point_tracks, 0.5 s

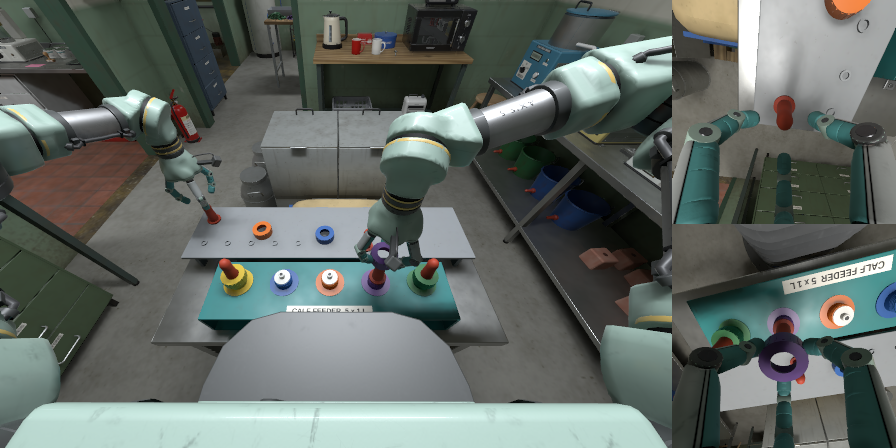R 100 62 462, 0 64 77, -74 -52 43, 48, tips 0 -33 146, 27 16 146, -28 16 146. L -394 -76 652, 0 64 77, 64 59 -50, 62, tips 0 39 146, 34 -20 147, -34 -19 146. Base. Head 0 50. Camera 620, 0 -64 -77
0: (395.5, 213.9, 0.370)
1: (397.5, 262.8, 0.448)
2: (369.9, 243.6, 0.477)
3: (0.000, -0.033, 0.146)
4: (0.027, 0.016, 0.146)
5: (-0.028, 0.016, 0.146)
10: (177.4, 162.0, 0.560)
11: (204.6, 204.8, 0.631)
12: (195.1, 189.7, 0.672)
13: (0.000, 0.039, 0.146)
14: (0.034, -0.020, 0.147)
15: (-0.034, -0.019, 0.146)
base: (0.000, 0.000, 0.000)
head: (0.002, 0.873)

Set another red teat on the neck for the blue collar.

0: (393.6, 220.7, 0.383)
1: (392.8, 265.0, 0.463)
2: (371.8, 250.3, 0.486)
3: (0.000, -0.017, 0.141)
4: (0.009, 0.006, 0.138)
5: (-0.008, 0.005, 0.138)
10: (183.1, 171.2, 0.581)
11: (208.3, 210.8, 0.655)
12: (199.9, 197.4, 0.691)
13: (0.000, 0.035, 0.146)
14: (0.030, -0.018, 0.147)
15: (-0.030, -0.017, 0.146)
